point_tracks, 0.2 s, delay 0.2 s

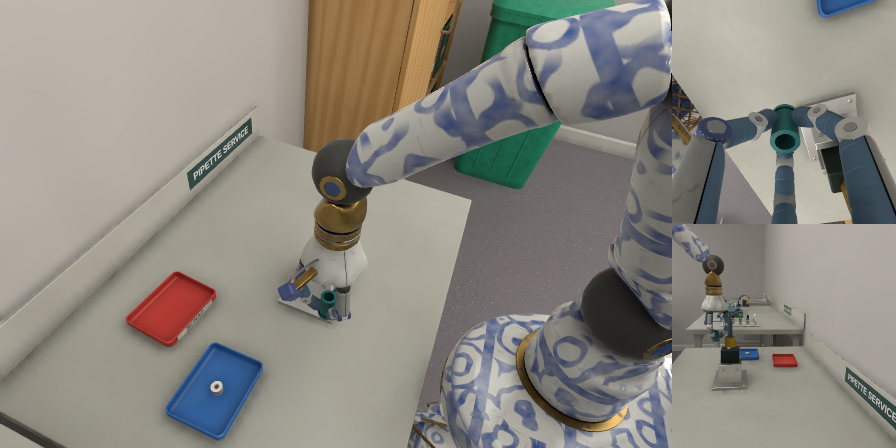R -11 123 656, -8 72 69, -36 -66 66, 17, tips 0 -16 146, 16 8 146, -14 9 146. Base. Camera 1433, 9 -72 -69
0: (334.0, 249.6, 0.573)
1: (331.9, 312.6, 0.643)
2: (323.4, 293.4, 0.668)
3: (0.000, -0.016, 0.146)
4: (0.016, 0.008, 0.146)
5: (-0.014, 0.009, 0.146)
base: (0.000, 0.000, 0.000)

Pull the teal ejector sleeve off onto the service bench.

0: (329.2, 287.3, 0.630)
1: (323.9, 341.2, 0.700)
2: (323.1, 322.8, 0.725)
3: (0.000, 0.010, 0.130)
4: (-0.015, -0.010, 0.122)
5: (0.016, -0.010, 0.121)
